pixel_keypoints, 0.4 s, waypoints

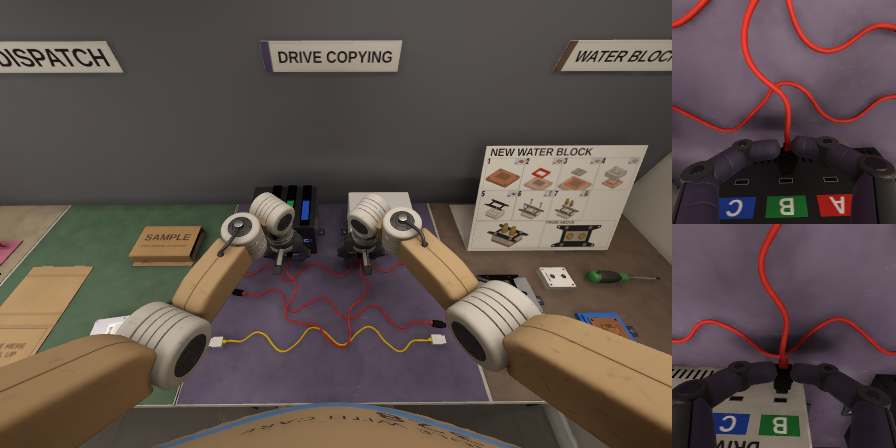R 64 95 726, -1 48 88, -100 1 -1, 10, tips 0 -14 130, 0 13 130. L -126 99 725, 0 51 86, -100 1 0, 8, tips 0 14 133, 0 -11 130. Base. Head 0 50. Camera 658, 0 -64 -77

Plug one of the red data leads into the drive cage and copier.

R526522500526549500519550500t500523482i500465466 L455523499451552495458553499t500472472i500533471 B500500500
